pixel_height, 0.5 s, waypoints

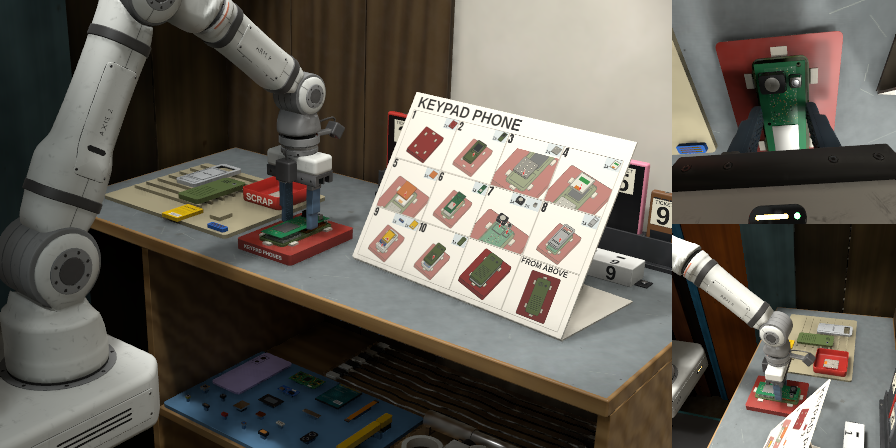R -60 619 1677, 0 100 0, 77 0 -63, 47. Camera 665, 0 35 94, 100 -1 0

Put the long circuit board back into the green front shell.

R298221039500500500494
